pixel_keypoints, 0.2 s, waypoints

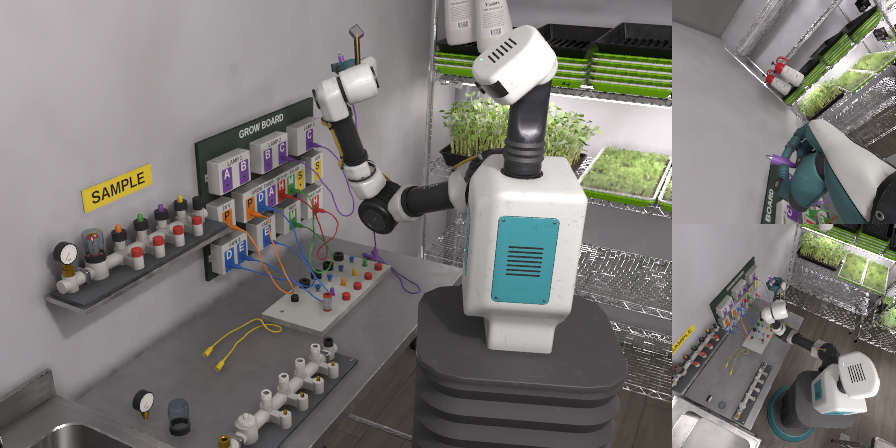R 13 -374 1684, -61 -22 76, 79 -24 56, 1, tips 17 34 106, 19 56 108, 6 45 62, -10 44 56, -22 42 51. Base. Camera 975, 0 -92 -40

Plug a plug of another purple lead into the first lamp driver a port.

R537266500502263501507261499t502512494i503488493m500500499r500500500l500499500 B500500500
